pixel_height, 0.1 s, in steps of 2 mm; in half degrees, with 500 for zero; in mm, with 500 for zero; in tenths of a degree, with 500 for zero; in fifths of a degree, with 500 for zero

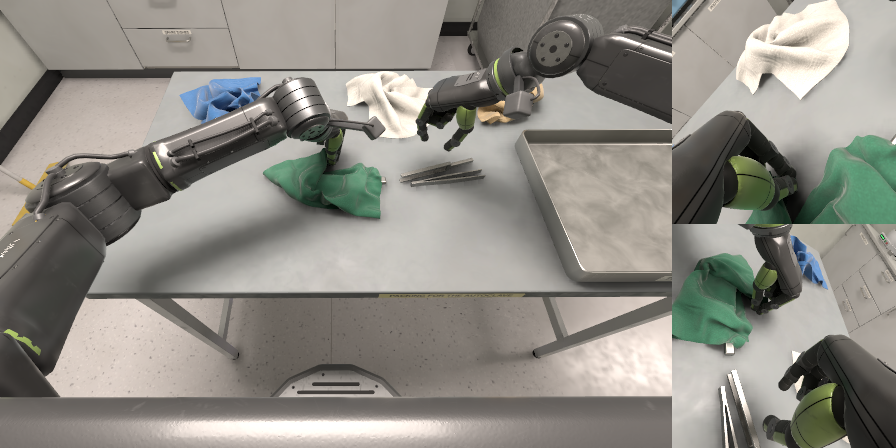R 182 419 440, -1 100 1, -87 -1 50, 17, tips 15 24 124, 15 69 125, 6 44 74, -10 40 66, -22 39 59. L -4 492 466, 1 100 0, -27 0 -96, 0, tips 13 -41 125, 17 -52 126, 7 -43 65, -9 -41 58, -21 -41 53. Base. Head 0 58. Camera 1327, 0 85 53, 100 0 0

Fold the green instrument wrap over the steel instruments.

R436139454500500500501t500500500i500500500m500500500r500500500l500500500 L333156417500500500500t505469485i505530485m500499498r499499499l500499498 B500500500
